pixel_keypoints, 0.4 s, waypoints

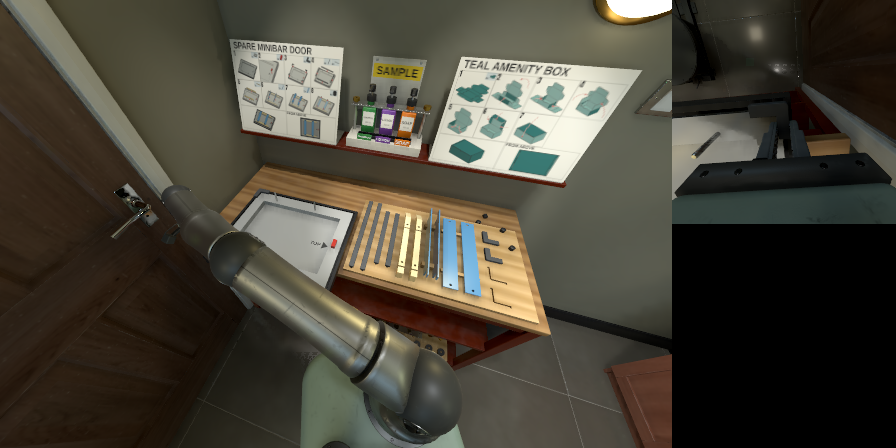R -437 77 790, 0 66 75, -95 -23 21, 16. Base. Camera 698, 0 -66 -75

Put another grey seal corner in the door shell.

R360498500382534499371528502 B500500500
